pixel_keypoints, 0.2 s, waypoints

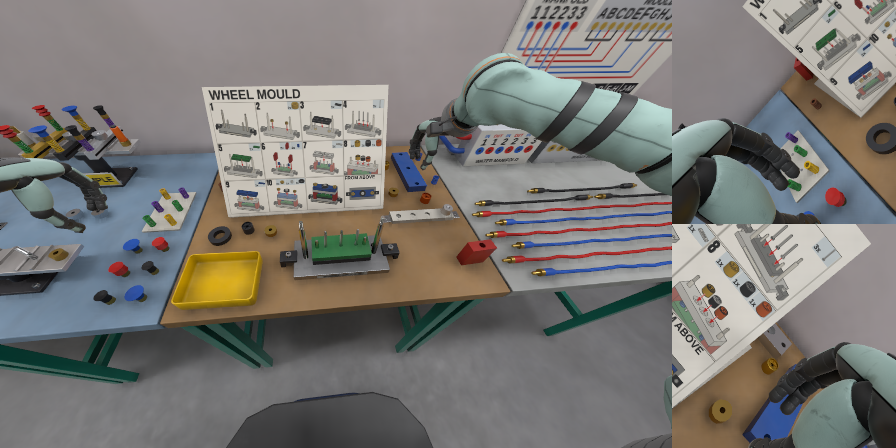R 193 -148 516, -3 65 76, -20 -75 63, 30, tips 13 18 104, 20 61 106, 5 61 105. L -368 -14 329, -2 64 76, 10 76 -64, 30, tips 13 -18 105, 20 -60 105, 6 -61 106. Base. Head -6 39. Camera 1304, 2 -64 -76

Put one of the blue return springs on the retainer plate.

R613316562599404550587385554t500499500i500500500m500500500 L157370501239506496261465504t500500500i500501500m500500500 B500500500 E501500
